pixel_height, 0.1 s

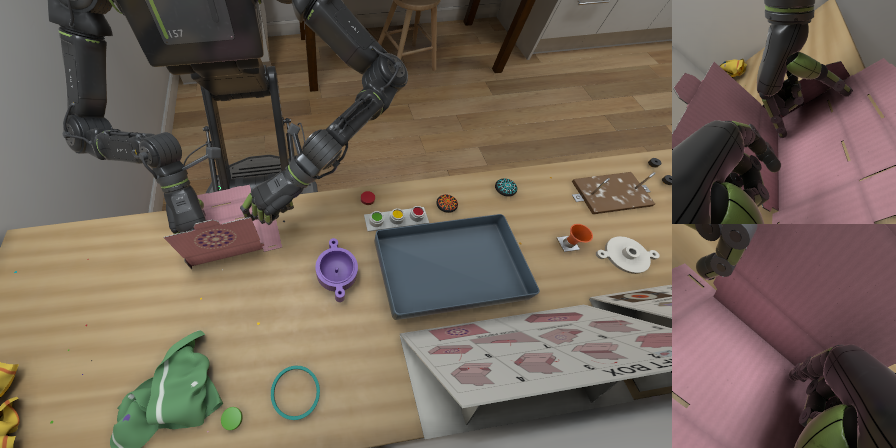R -320 738 412, 0 100 0, 35 0 -94, 73, tips 14 -13 122, 15 106 124, 6 44 74, -10 40 66, -21 39 60. L -163 689 436, -19 98 -9, 88 21 43, 40, tips 15 -9 115, 15 -84 116, 6 -43 75, -10 -40 66, -21 -39 60. Base. Camera 749, 0 86 51, 100 0 0

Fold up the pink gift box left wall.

R208236004499507501485t501505501i500499500m500500501r500500500l500500500 L268218059500505500501t500501500m500500500r500500499l500500499 B500500500
